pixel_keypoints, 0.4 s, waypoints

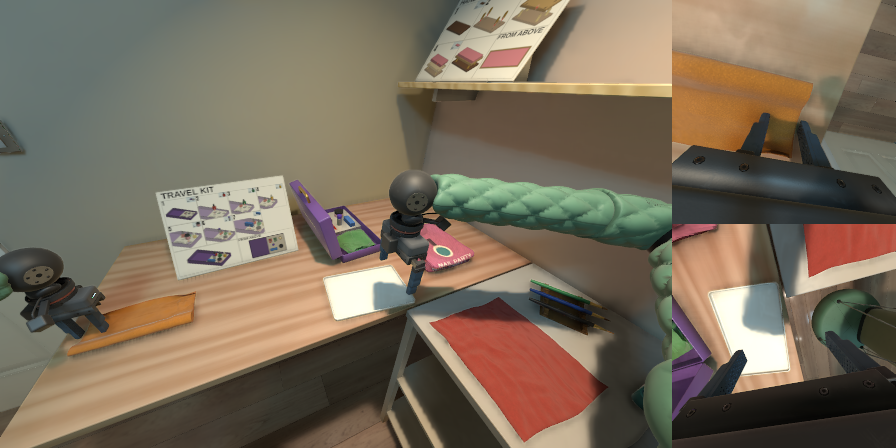R 148 115 548, 0 84 54, 34 51 -79, 110. L -619 267 566, 0 84 54, -94 19 -29, 40. Base. Camera 544, 0 -84 -54

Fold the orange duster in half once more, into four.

R567508501546544501575598501 L228610509250660513267653501 B500500500
